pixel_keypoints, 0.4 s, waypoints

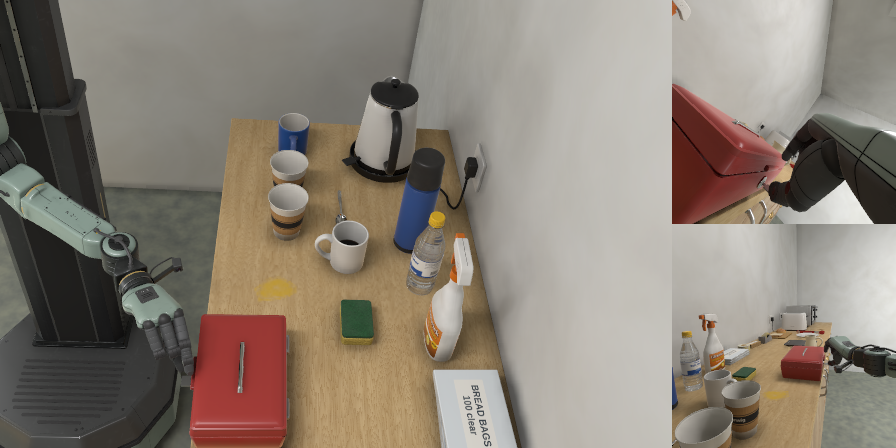R -280 256 1292, 33 94 4, 42 -11 -90, 22, tips 20 30 149, 19 90 151, 8 52 89, -14 48 80. Camera 1186, 9 -70 -70

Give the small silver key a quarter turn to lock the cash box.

R313628511339715504340717507t500504500i502491499m500500499r500500500
